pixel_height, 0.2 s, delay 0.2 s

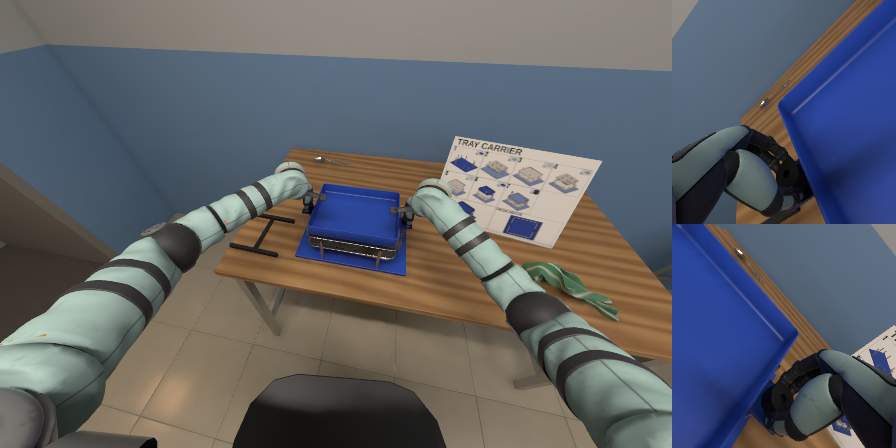R 223 523 482, 0 100 -1, 20 1 98, 23, tips 11 23 104, 18 59 105, 3 58 104. L -96 520 548, 0 100 0, -5 -1 -100, 22, tips 11 -24 104, 19 -60 105, 3 -58 105. Base. Head 4 44. Camera 648, 0 74 67, 100 1 0

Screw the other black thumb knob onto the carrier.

R406219127501558499506t502497501i500503500m500504500 L307204129500558500502t499502500i500499499m500498500 B500500499 E499500
